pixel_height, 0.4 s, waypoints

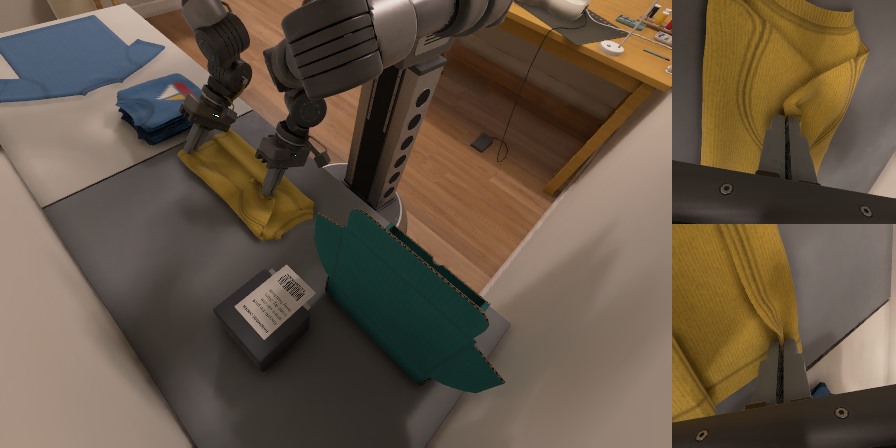R -293 604 615, -48 74 -46, -53 -67 -52, 2. L -92 597 498, -35 87 -35, -62 -50 -61, 2. Base. Camera 625, 8 82 57, 99 -10 0

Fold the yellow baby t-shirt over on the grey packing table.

R194146021500500500498 L272186028500500500498
